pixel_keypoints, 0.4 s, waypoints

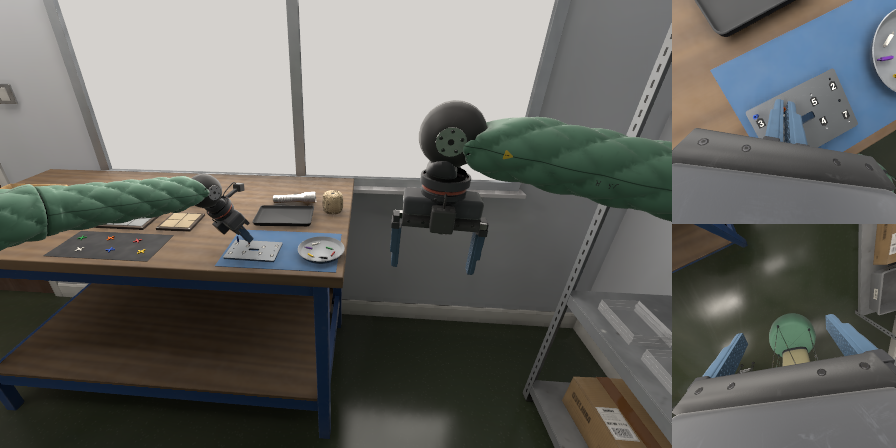R 159 62 560, 0 88 47, 98 9 -17, 110. L -267 40 1023, 35 60 72, 71 34 -62, 4. Camera 550, 0 -88 -47

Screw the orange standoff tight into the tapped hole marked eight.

R605455501555548501635561501 L385473534411520503411516502
